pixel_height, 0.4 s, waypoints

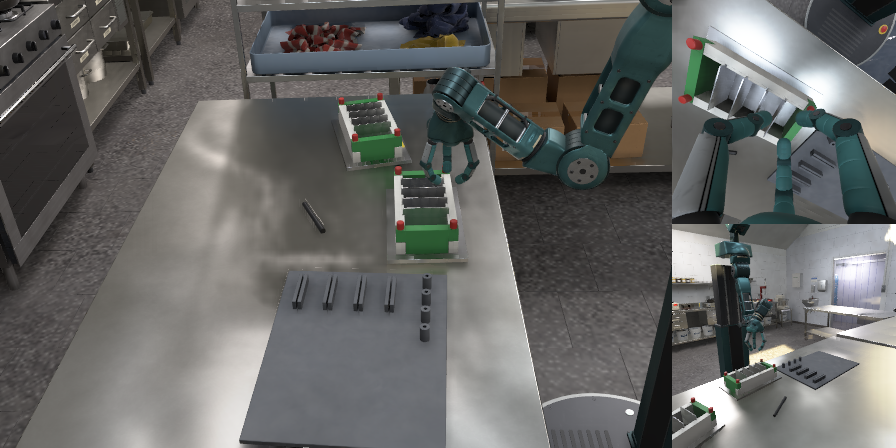R 181 780 1339, 0 100 8, -6 8 -100, 34, tips 0 -25 153, 22 13 152, -22 13 152. Base. Camera 953, -4 55 83, 100 6 0

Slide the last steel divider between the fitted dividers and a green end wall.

R454172175500500499499t500500500i500500500m500500500 B500500500
